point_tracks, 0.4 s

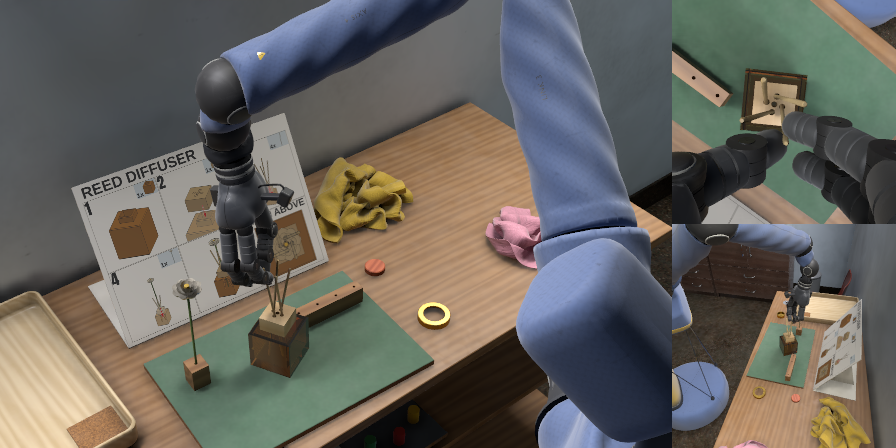R -123 74 1552, 16 83 53, -36 55 -75, 0, tips 0 -9 176, 15 8 177, -15 17 178. Base. Camera 1263, 0 -77 -64
0: (243.2, 206.2, 1.488)
1: (261.4, 265.2, 1.560)
2: (256.2, 272.5, 1.545)
3: (0.000, -0.009, 0.176)
4: (0.015, 0.008, 0.177)
5: (-0.015, 0.017, 0.178)
base: (0.000, 0.000, 0.000)

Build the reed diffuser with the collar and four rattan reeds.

0: (243.3, 206.0, 1.488)
1: (262.1, 264.1, 1.562)
2: (255.5, 273.3, 1.543)
3: (0.000, -0.013, 0.176)
4: (0.015, 0.011, 0.177)
5: (-0.015, 0.021, 0.178)
